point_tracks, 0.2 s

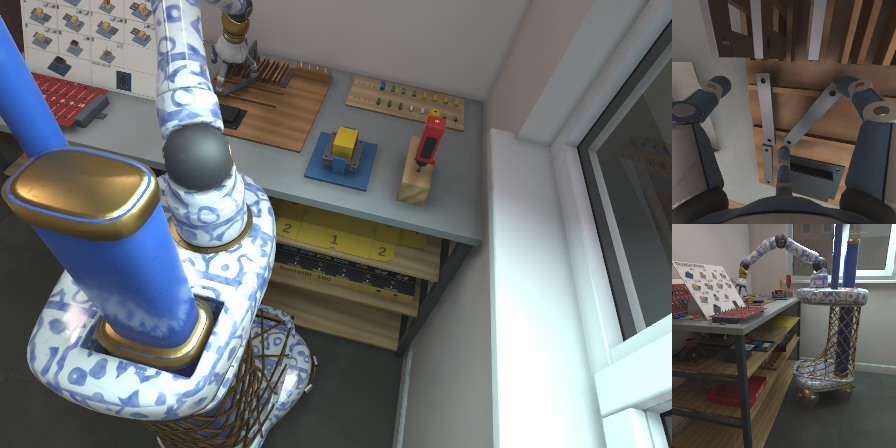R -330 -456 1245, -32 41 85, 66 74 -11, 126, tips 0 -71 146, 61 35 146, -61 36 146. Base. Camera 1628, 10 -62 -78
0: (231.7, 44.2, 1.143)
1: (213.0, 58.5, 1.253)
2: (242.8, 91.7, 1.237)
3: (0.000, -0.071, 0.146)
4: (0.061, 0.035, 0.146)
5: (-0.061, 0.036, 0.146)
base: (0.000, 0.000, 0.000)

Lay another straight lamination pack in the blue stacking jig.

0: (231.7, 44.2, 1.142)
1: (213.2, 58.8, 1.253)
2: (242.5, 91.3, 1.237)
4: (0.057, 0.033, 0.146)
5: (-0.057, 0.033, 0.146)
